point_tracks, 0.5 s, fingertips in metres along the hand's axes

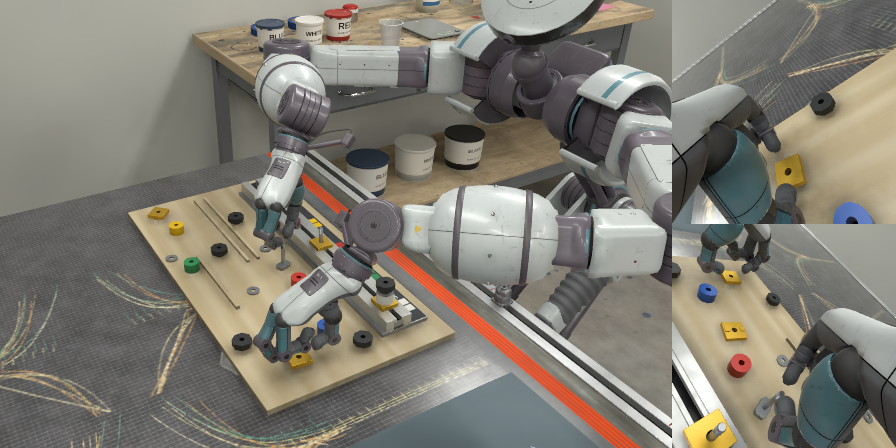R -105 33 1374, -3 88 48, -48 41 -78, 6, tips 24 39 133, 27 77 136, 9 55 92. L -57 210 1157, -5 87 49, 86 -21 46, 26, tips 24 -26 133, 25 -91 135, 9 -54 93. Base. Camera 806, 1 -86 -52
0: (279.3, 183.2, 1.316)
1: (283.4, 237.3, 1.384)
2: (275.9, 243.2, 1.363)
3 thumb: (0.024, 0.039, 0.133)
4 index: (0.027, 0.077, 0.136)
5 middle: (0.009, 0.055, 0.092)
10: (301.4, 292.8, 1.098)
11: (311.9, 350.4, 1.167)
12: (286.5, 358.8, 1.146)
13 thumb: (0.024, -0.026, 0.133)
14 index: (0.025, -0.091, 0.135)
15 middle: (0.009, -0.054, 0.093)
base: (0.000, 0.000, 0.000)

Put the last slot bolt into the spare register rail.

0: (279.5, 200.4, 1.334)
1: (282.8, 253.7, 1.400)
2: (277.2, 258.3, 1.384)
3 thumb: (0.025, 0.045, 0.133)
4 index: (0.028, 0.068, 0.136)
10: (301.5, 304.0, 1.109)
11: (312.1, 360.2, 1.178)
12: (286.8, 368.9, 1.157)
14 index: (0.025, -0.090, 0.135)
